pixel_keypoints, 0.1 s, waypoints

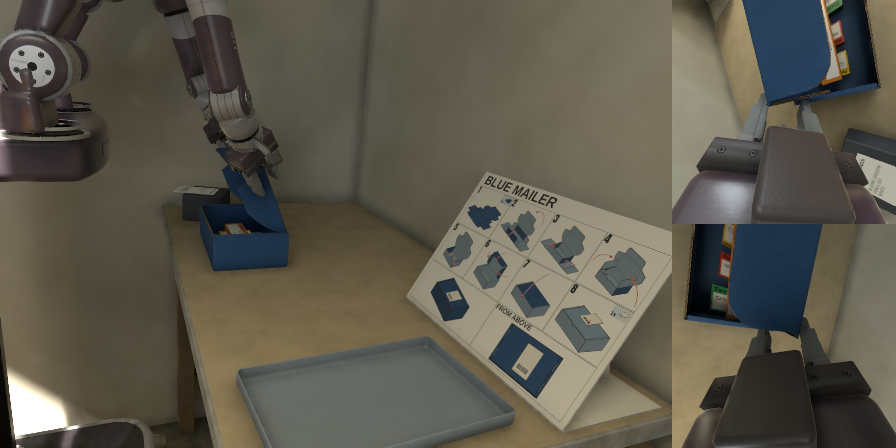R -151 -92 1087, 17 57 80, 58 -72 38, 42. L -239 -168 1302, 50 86 -10, -82 51 28, 43. Base. Camera 1235, 8 -95 -29

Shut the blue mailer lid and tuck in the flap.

R404389498415459500431432497 L377355500392421500408404501 B499501500
